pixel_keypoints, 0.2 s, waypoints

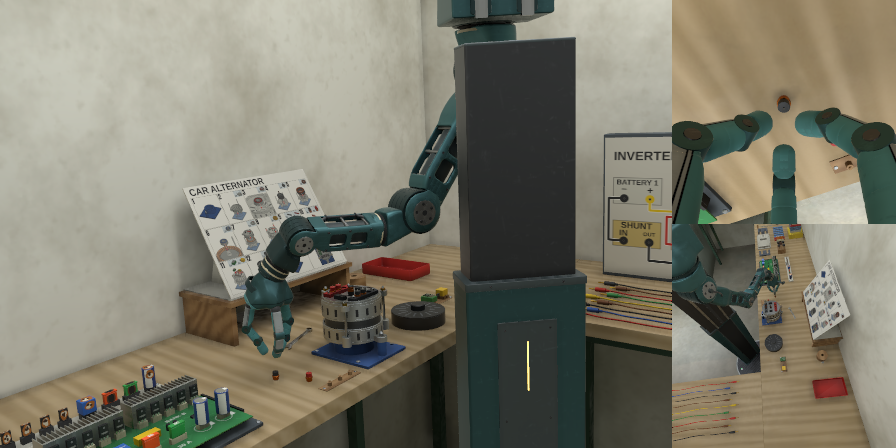R -129 254 1359, 6 98 17, 99 -4 -14, 22, tips 0 -19 152, 16 9 152, -17 10 152. Base. Camera 552, -6 -98 -18

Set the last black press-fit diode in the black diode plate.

R433613503426696503449697502t500500500i500500500m500500500 B500500500
